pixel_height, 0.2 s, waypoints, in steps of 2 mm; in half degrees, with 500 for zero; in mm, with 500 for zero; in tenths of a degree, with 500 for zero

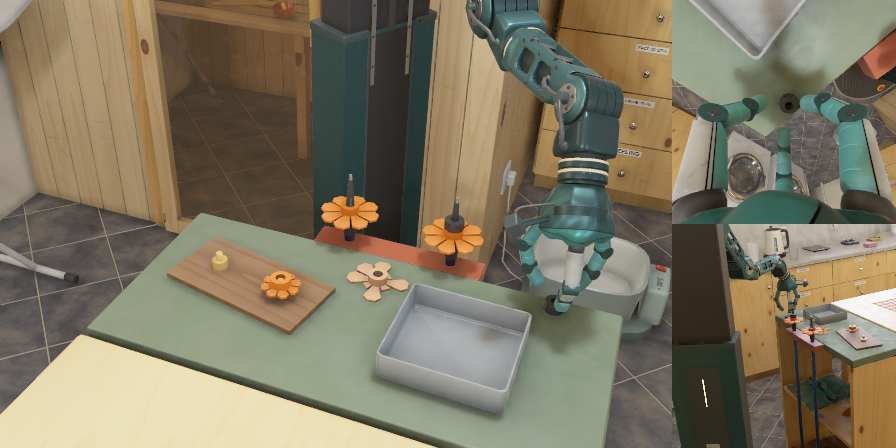R 302 648 796, 0 100 0, 15 0 99, 45, tips 0 -31 153, 27 15 152, -27 15 152. Base. Camera 1576, 0 57 82, 100 -1 0

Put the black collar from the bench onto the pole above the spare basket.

R555295452500500500499t500500500i500500500m500500500 B500500500
